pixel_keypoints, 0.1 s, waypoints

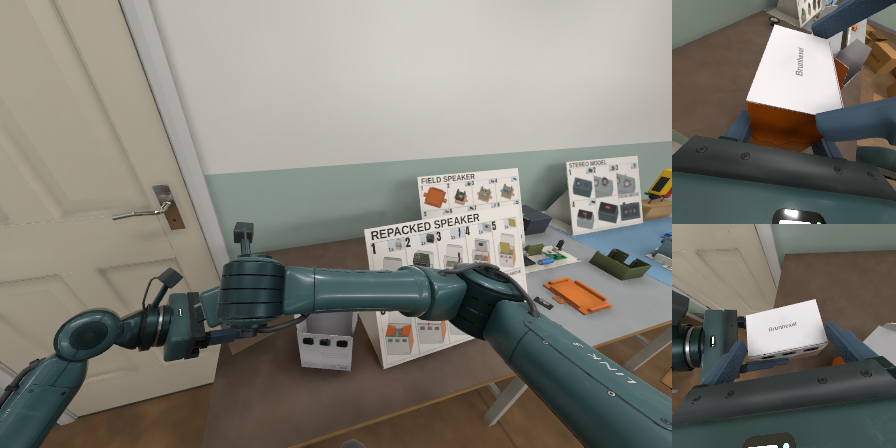R -168 131 412, -39 30 87, 84 -27 47, 110. L -197 192 456, 73 18 66, 55 42 -72, 65. Base. Camera 514, 0 -86 -51

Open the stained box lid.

R412602498372627505441585495 L331647500408660504398618495 B500500500
